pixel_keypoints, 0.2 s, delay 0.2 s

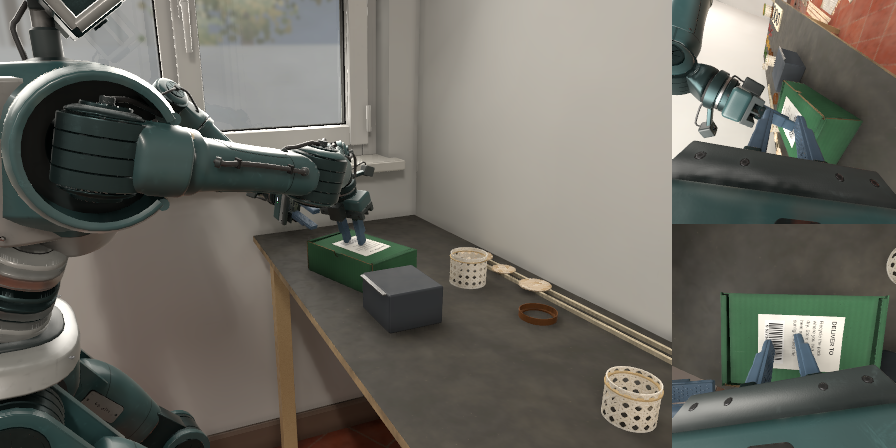R 41 32 1178, 23 81 54, 82 14 -55, 29. L -55 -15 1197, 64 46 -62, -16 86 48, 30. Base. Camera 454, -2 -96 -29

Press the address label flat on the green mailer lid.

R509438484503502494536511475 L432446485459504492464452476 B500500500
